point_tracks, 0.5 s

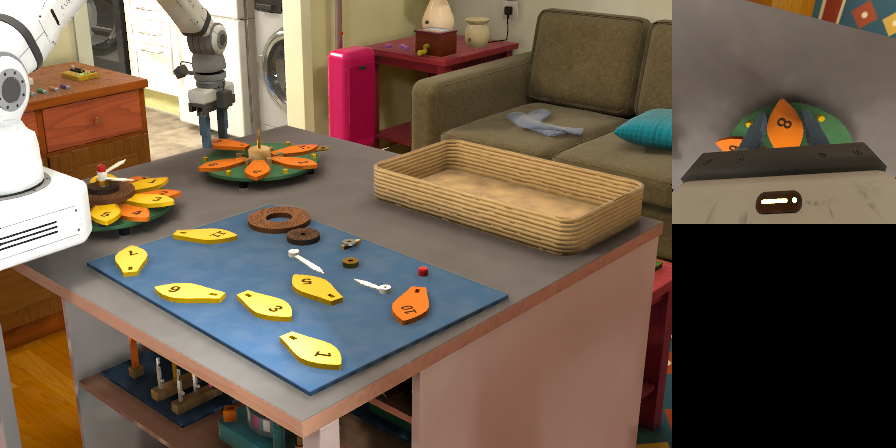R -270 -190 2077, 3 93 36, 49 -33 81, 50. Base. Camera 625, -2 -93 -36
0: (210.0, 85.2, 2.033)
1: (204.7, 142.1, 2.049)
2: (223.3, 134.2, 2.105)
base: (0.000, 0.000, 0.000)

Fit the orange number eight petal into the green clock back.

0: (210.3, 88.1, 2.036)
1: (206.4, 144.4, 2.056)
2: (222.4, 137.5, 2.104)
